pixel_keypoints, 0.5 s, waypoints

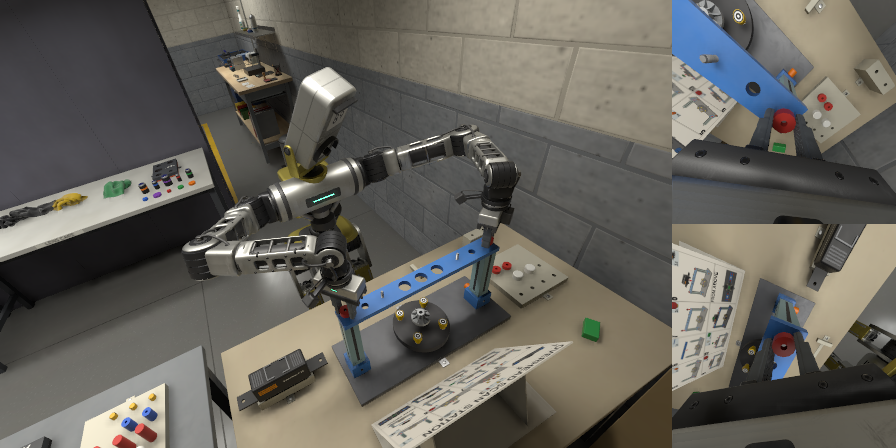R 24 213 762, 16 77 62, -87 -19 46, 28. L 426 43 872, 16 77 62, 57 -58 58, 28. Base. Camera 1685, -16 -77 -61

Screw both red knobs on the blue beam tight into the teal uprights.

R501579500508637495508618505 L656470500657521480642521521 B500500500
